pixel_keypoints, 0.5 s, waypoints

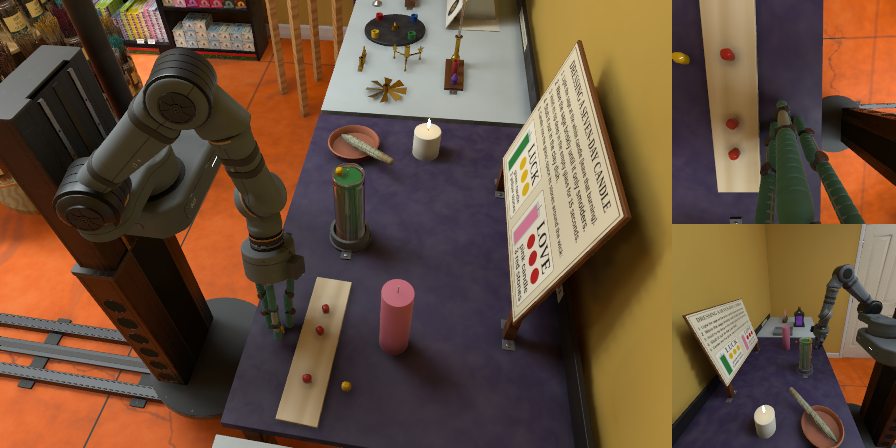R -117 209 1010, 5 87 49, -87 28 -41, 31. Base. Camera 914, -5 -65 -76

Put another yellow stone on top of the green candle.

R436581501450647497436655506 B500500500
